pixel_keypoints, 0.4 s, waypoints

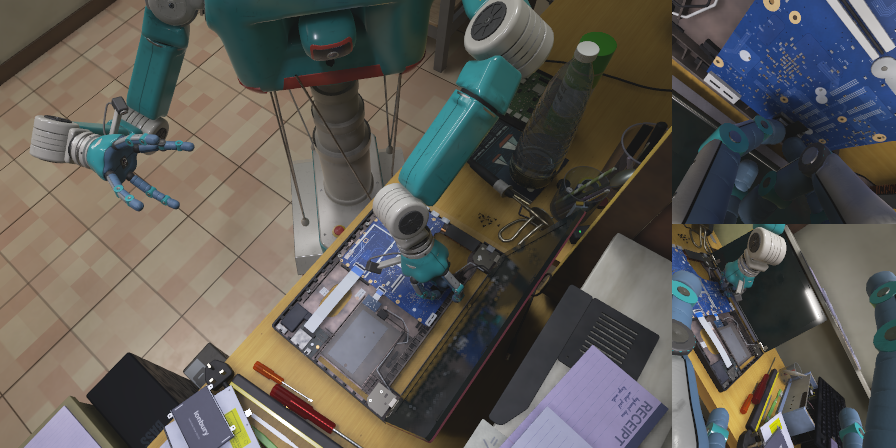R -280 -81 768, 94 30 -18, -35 72 -61, 126, tips 0 -73 123, 72 0 123, 0 72 123, -72 0 123. L 188 119 866, 42 65 63, -64 -28 71, 0, tips 0 -23 85, 8 0 123, 0 -36 123, -8 0 123. Camera 870, -10 -46 -88

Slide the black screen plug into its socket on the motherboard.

R266395501352383500301471500 L581536501596592503606600499t500500499i492500496m500500500r509500495
